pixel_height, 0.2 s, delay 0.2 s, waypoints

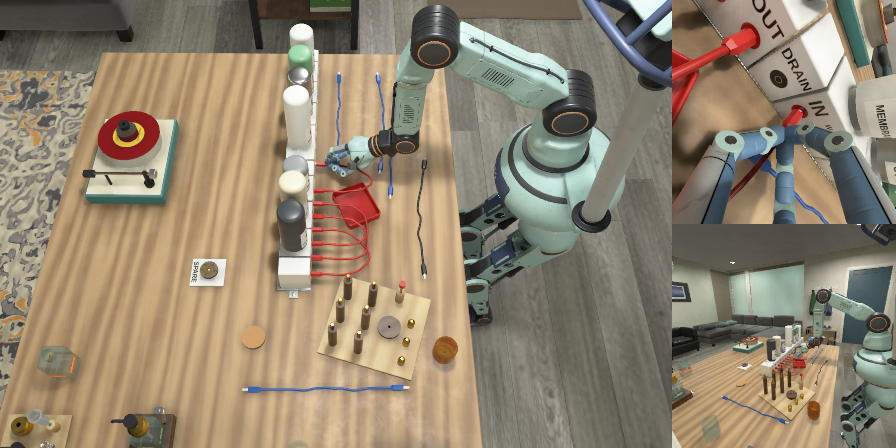R -23 1422 1023, -80 60 8, -22 -41 89, 0, tips 0 -6 144, 5 4 142, -6 5 141. Base. Camera 1469, 0 87 50, 100 0 0

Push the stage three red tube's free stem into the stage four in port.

R323162047500500504500t500512494i490493494m518489484 B500500500
